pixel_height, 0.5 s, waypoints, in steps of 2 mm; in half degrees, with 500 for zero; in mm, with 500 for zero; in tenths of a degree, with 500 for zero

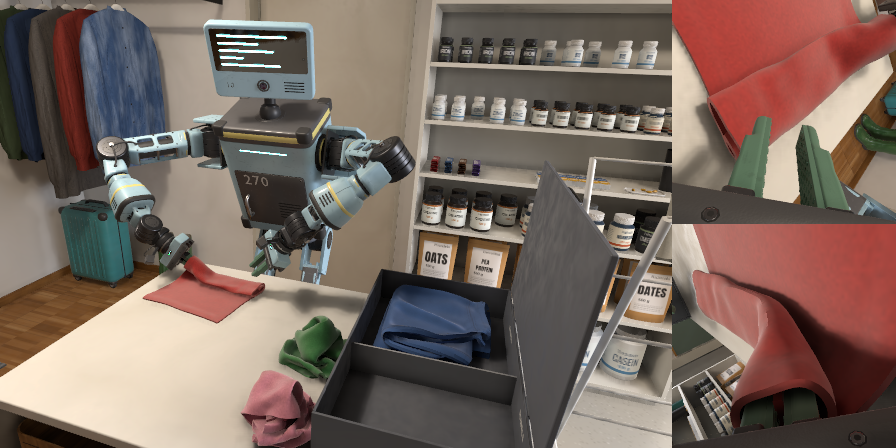R -401 631 1242, 79 59 -16, -56 81 17, 3. L -218 581 1170, -65 73 23, -33 -53 78, 21. Base. Camera 1467, 1 35 94, 100 -4 0

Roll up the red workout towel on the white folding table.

R200270418500500500498 L250268441476530503503
